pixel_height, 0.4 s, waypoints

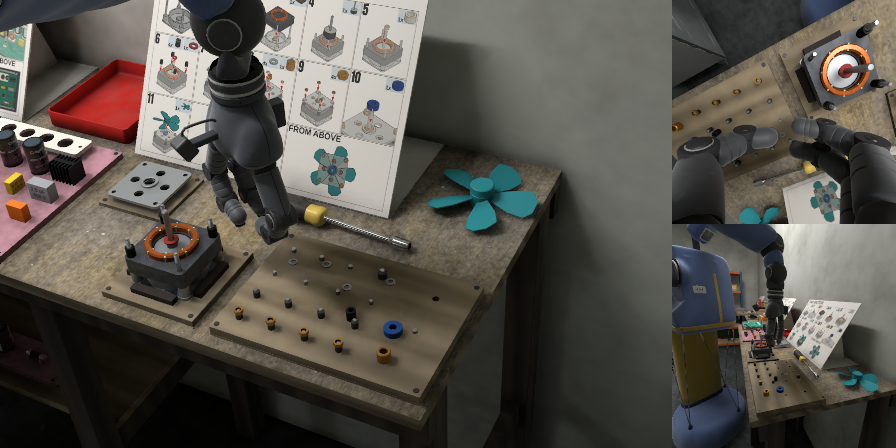R -144 687 885, -1 100 -1, -54 0 84, 14, tips 0 -19 159, 15 18 160, -15 18 160. Camera 766, -5 62 79, 100 7 0

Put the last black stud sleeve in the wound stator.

R353287043500489499501t500500500i500500500m500499500
